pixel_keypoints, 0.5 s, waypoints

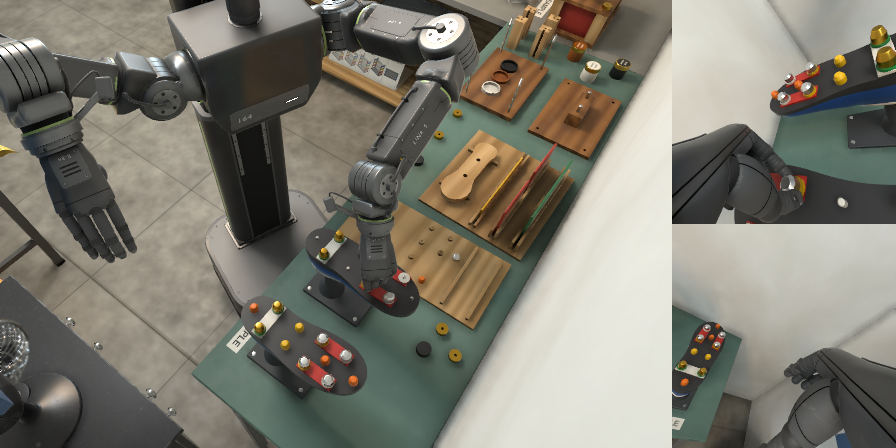R -293 -4 645, -1 55 83, 52 71 -46, 81, tips 13 -10 103, 18 89 104, 3 90 105, -11 90 102, -24 88 86. L 58 106 911, -1 54 84, -8 -84 54, 5, tips 13 -27 104, 13 -52 105, 6 -37 53, -8 -34 49, -18 -33 44. Base. Camera 1015, 2 -55 -83

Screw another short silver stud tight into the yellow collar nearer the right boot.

R241404500269455500292534500 L534534500534579494525586503t501486495i502515495m500500500r500499499l500500500 B500500500
